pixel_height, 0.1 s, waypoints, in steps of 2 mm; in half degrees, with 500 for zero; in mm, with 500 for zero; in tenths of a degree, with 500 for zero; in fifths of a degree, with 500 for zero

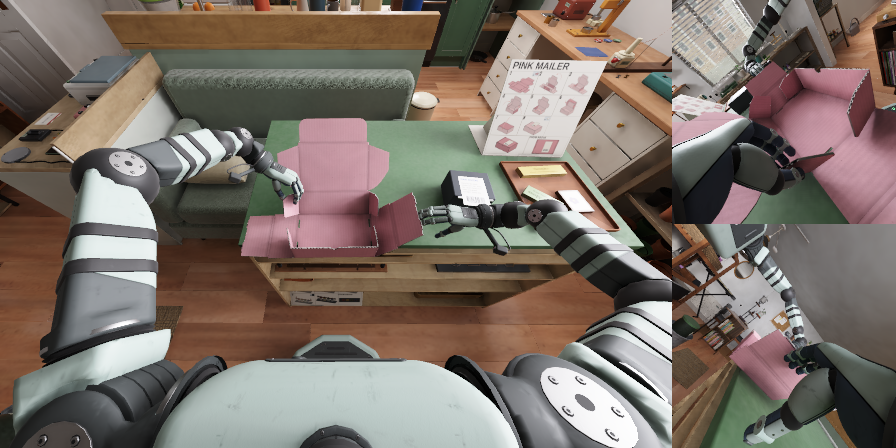R 256 527 320, -68 74 4, -74 -68 4, 81, tips 12 -10 103, 18 90 104, 4 89 105, -11 90 103. L -135 523 418, 9 96 -25, -99 12 8, 14, tips 13 -25 104, 18 -53 105, 3 -50 105, -10 -48 102. Base. Head 0 57. Camera 1441, 0 84 54, 100 0 0

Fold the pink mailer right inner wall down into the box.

R428228456500500499500t500500500i500500500m500500500r500500500 L290200459504501500492t500498500i500505500m500506500r500500500 B500500500 E500496
